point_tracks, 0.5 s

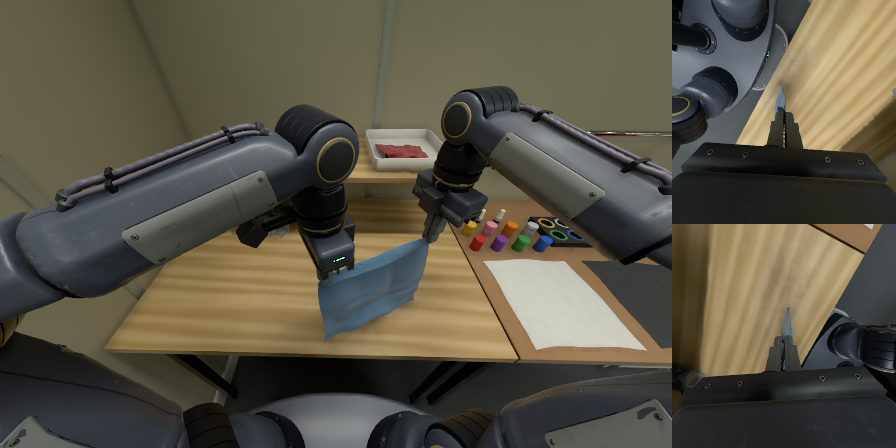R 190 22 450, 0 74 67, 43 61 -67, 2. L -19 87 378, 0 74 67, -42 -61 67, 2. Base. Head 0 42. Camera 550, 0 -74 -67
0: (450.1, 182.2, 0.370)
1: (425.7, 230.3, 0.458)
2: (433.6, 237.4, 0.443)
10: (319.9, 221.5, 0.298)
11: (321.0, 269.5, 0.386)
12: (326.1, 279.6, 0.371)
base: (0.000, 0.000, 0.000)
head: (-0.001, 0.735)

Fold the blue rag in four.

0: (421.3, 195.4, 0.441)
1: (401.8, 230.9, 0.537)
2: (408.2, 238.2, 0.522)
10: (310.4, 229.6, 0.370)
11: (311.0, 263.4, 0.465)
12: (315.3, 273.0, 0.450)
head: (-0.001, 0.736)
